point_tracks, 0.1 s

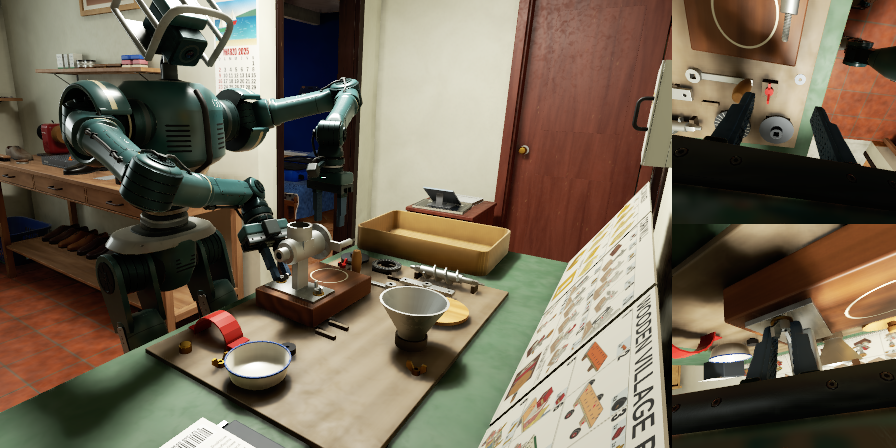R -121 108 982, 40 86 -31, 79 -15 60, 16. L -18 -13 1113, -3 96 27, -77 -19 61, 62. Base. Camera 450, 3 -96 -27
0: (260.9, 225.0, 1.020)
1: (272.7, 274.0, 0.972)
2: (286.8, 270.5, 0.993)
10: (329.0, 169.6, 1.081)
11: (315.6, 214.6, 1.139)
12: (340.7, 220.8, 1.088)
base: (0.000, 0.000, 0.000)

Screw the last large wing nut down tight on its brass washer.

0: (261.6, 224.7, 1.020)
1: (269.4, 274.4, 0.966)
2: (290.3, 269.6, 0.997)
10: (329.0, 169.7, 1.081)
11: (315.5, 214.6, 1.139)
12: (340.8, 220.8, 1.088)
